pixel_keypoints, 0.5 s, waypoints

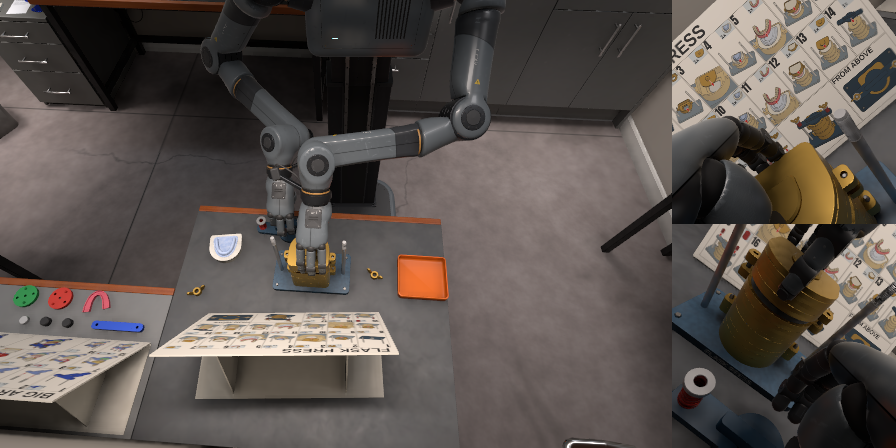R -123 -5 1006, 1 52 85, -7 85 -52, 34, tips 17 21 124, 26 72 125, 6 72 125, -13 40 66. L -62 60 878, 1 50 87, 6 -87 50, 83, tips 17 4 124, 28 -95 125, 6 -96 125, -17 -97 121. Base. Camera 926, 0 -50 -86

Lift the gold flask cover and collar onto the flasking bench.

R447455500454481502452510498t500495500i501506501m500496498r500500500 L469494492475509489471561497t501473502i499519501m500510500r500505501 B500500500
